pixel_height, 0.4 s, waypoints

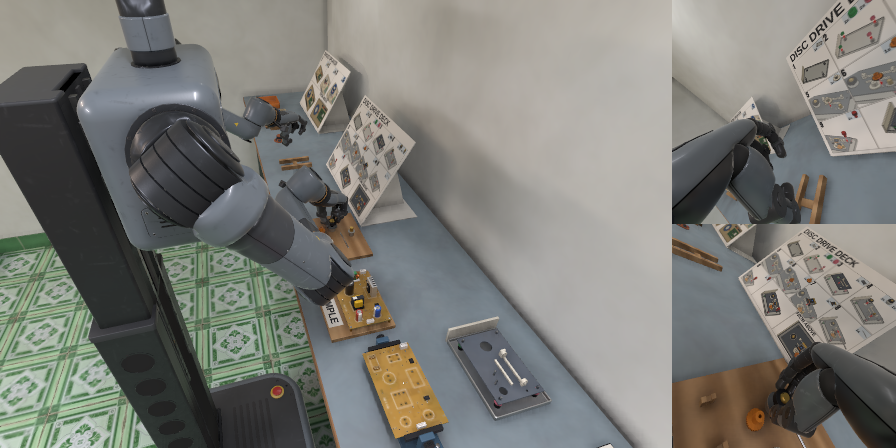R -14 668 920, 4 100 5, 63 -6 77, 20, tips 17 29 123, 25 64 124, 6 65 125, -13 40 64. L -146 564 1274, 11 94 33, -53 33 -78, 20, tips 17 -21 108, 26 -71 109, 6 -44 74, -13 -40 66. Base. Camera 714, 0 60 80, 100 0 0

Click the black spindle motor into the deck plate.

R330211076500500500485t501514496i500495499m500491497r500500495 L294137150499501500501t500500500m500499499r500500500 B500500500
